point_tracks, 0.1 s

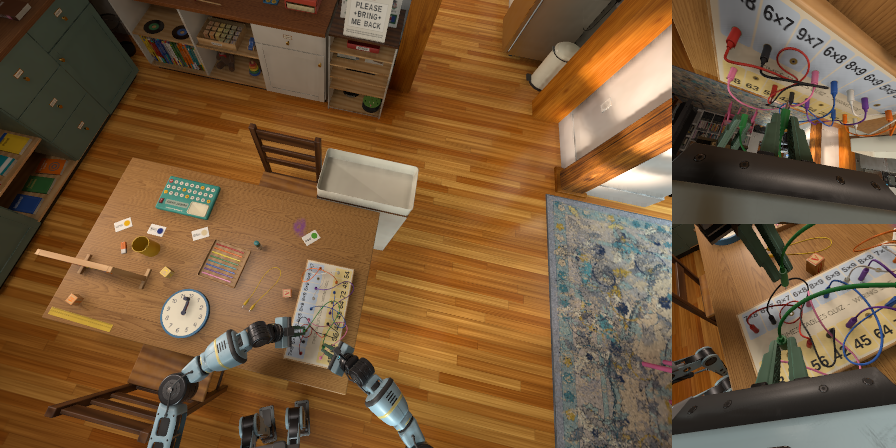R -42 514 1159, -65 -6 76, 46 -83 33, 11. L -142 444 1167, 66 22 72, -7 -94 35, 12. Base. Camera 1417, 4 -34 -94
0: (344.3, 360.0, 1.068)
1: (323.0, 351.2, 1.154)
2: (326.5, 343.8, 1.164)
10: (277.5, 331.6, 1.081)
11: (300.7, 325.8, 1.172)
12: (300.9, 333.9, 1.161)
base: (0.000, 0.000, 0.000)

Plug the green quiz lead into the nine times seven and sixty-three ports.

0: (344.2, 359.1, 1.102)
1: (323.9, 349.3, 1.189)
2: (326.0, 344.7, 1.196)
10: (279.4, 331.3, 1.125)
11: (302.2, 327.1, 1.213)
12: (302.3, 332.1, 1.206)
